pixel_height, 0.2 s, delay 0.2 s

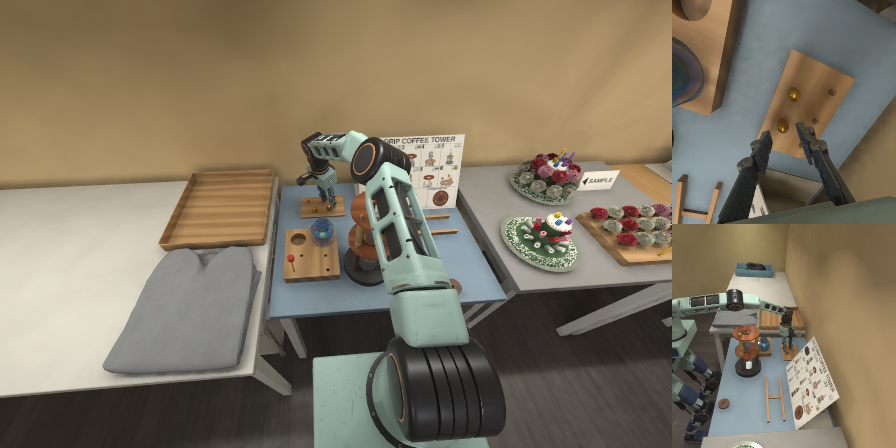R -31 701 715, 13 99 11, -67 0 74, 44. Base. Camera 763, 0 76 65, 100 0 0

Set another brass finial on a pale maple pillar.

R328205035 B500500500
